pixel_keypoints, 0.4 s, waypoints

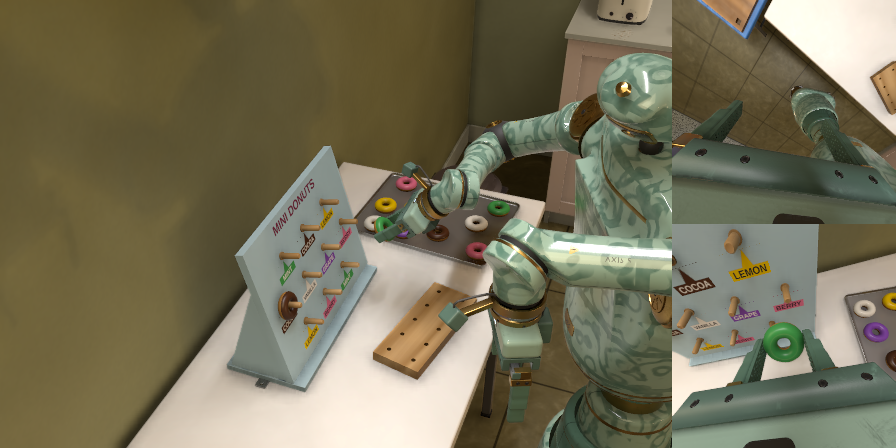R 107 10 1805, -66 37 65, 40 -56 72, 51. L 228 205 1126, 4 80 60, -1 -60 80, 110. Base. Camera 1279, -4 -80 -60

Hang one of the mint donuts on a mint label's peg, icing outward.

R561518436503546433516518433 L677629500661677500678785500 B500500500
